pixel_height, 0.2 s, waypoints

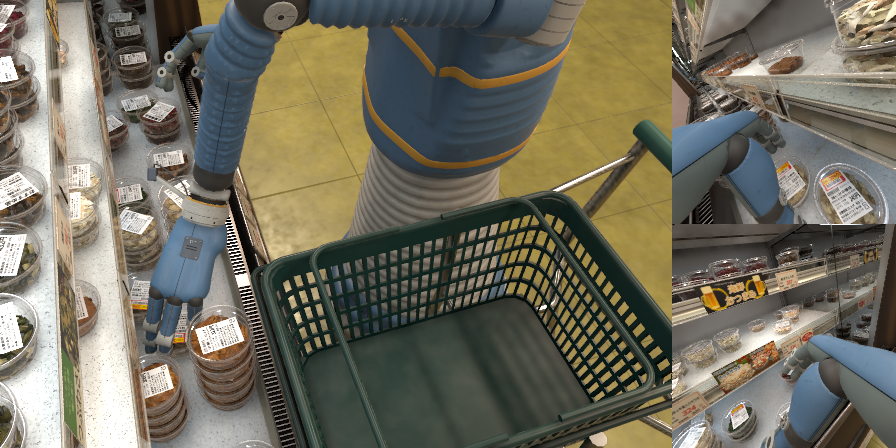R -345 920 1225, -43 67 -61, -85 -5 53, 128, tips 27 -2 198, 42 152 200, 11 152 200, -19 65 106. L -333 1077 711, -22 97 -2, 12 5 99, 144, tips 27 10 197, 41 -160 200, 11 -159 200, -18 -65 106. Camera 1161, 0 75 66, 100 0 0

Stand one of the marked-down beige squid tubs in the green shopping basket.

R190091241500500500501t500500500i500501500m500500500r500500500 L170315080504502499499t500500500m500500500r500500500
